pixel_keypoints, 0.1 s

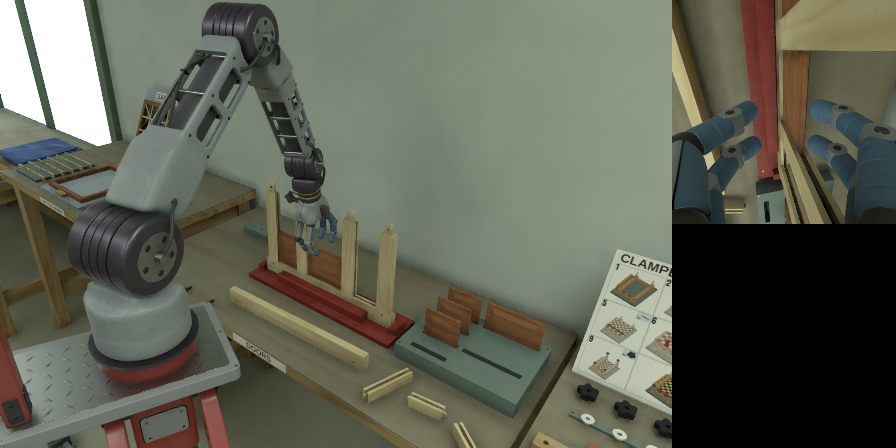R -48 50 1365, 12 79 60, 61 -53 59, 45, tips 19 -30 146, 18 31 147, -18 31 147, -18 -30 146. Base. Camera 872, 1 -89 -45

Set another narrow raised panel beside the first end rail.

R464481466464545469478526466t500500500i500500500m500499500r500499500 B500500500
